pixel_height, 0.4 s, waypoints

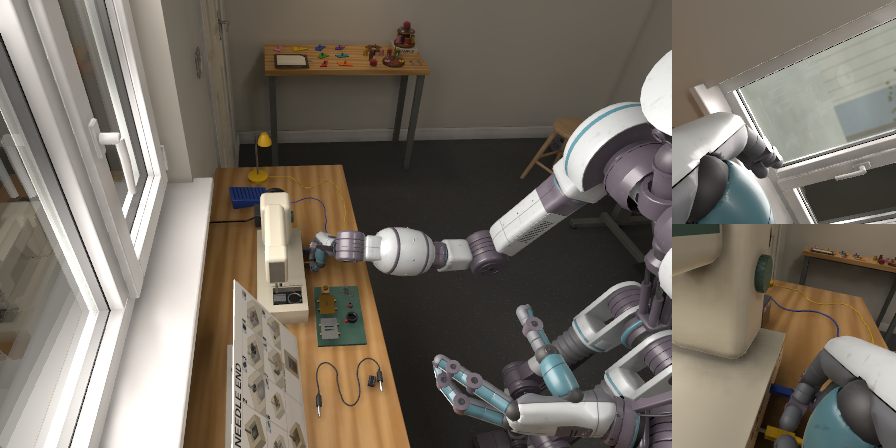R -23 1115 1109, -38 92 2, -5 -4 100, 0, tips 25 43 133, 27 68 136, 9 56 79. L 237 544 399, -48 -6 88, 85 -28 44, 119, tips 21 14 152, 30 -130 154, 6 -130 154. Base. Camera 1136, 3 65 76, 100 -5 0

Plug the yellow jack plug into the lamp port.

R308262020500511501500t504526486i506475483m500500500 L485341592500500500500t500500500 B500500500
